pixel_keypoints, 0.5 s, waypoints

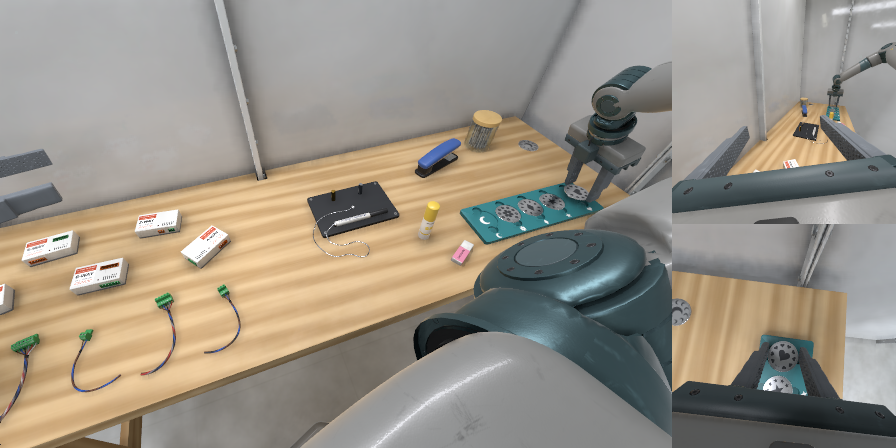R 591 -88 733, 33 54 77, 31 71 -63, 54. L -402 -67 416, 75 -42 51, 66 45 -61, 128. Base. Camera 527, 0 -66 -75

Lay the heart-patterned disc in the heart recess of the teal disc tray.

R756396513731439501748459522 L110477500211458500204400500 B500500500
